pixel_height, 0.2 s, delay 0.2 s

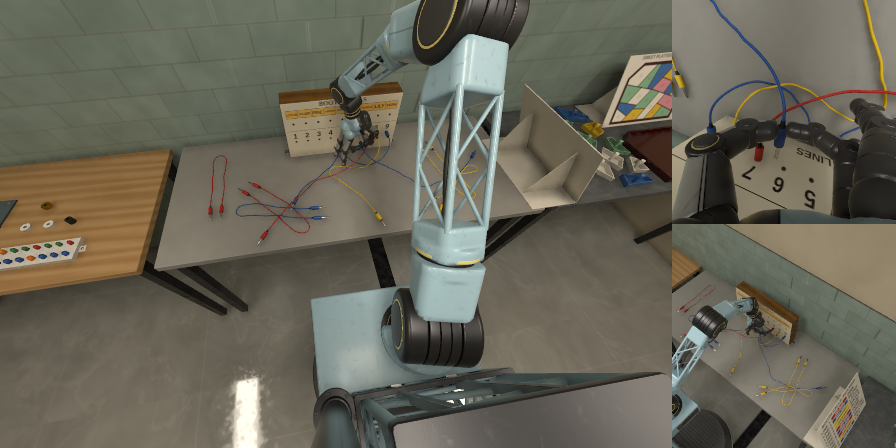R 107 686 803, 27 96 11, -91 29 -30, 7, tips 0 -18 157, 30 94 176, 0 12 159, -30 106 172. Base. Camera 781, 0 85 53, 100 0 0

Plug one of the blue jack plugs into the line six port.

R356147079501499499493t500511494i500500500m500482489r500500500 B500500500
